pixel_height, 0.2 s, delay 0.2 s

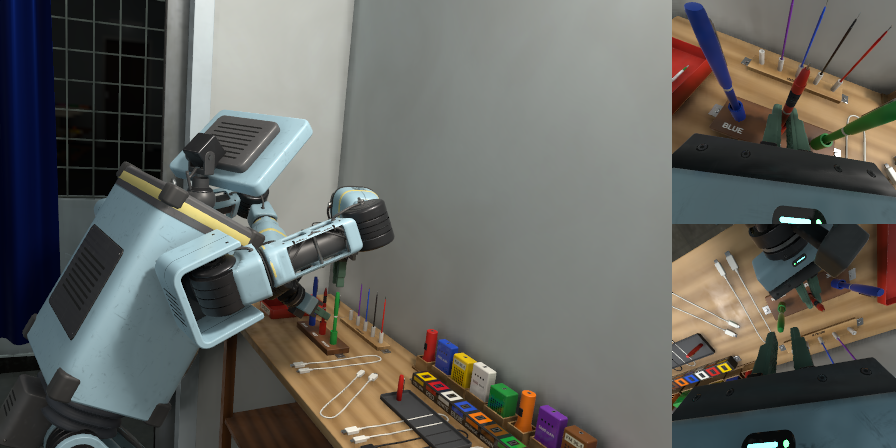R 49 480 1529, 0 100 0, -30 0 95, 20. L 19 602 1587, 66 56 51, 61 1 -79, 9. Base. Camera 678, 2 21 98, 100 -9 0

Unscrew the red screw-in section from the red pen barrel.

R326284166501584500500 L323314075500500501491 B500500500
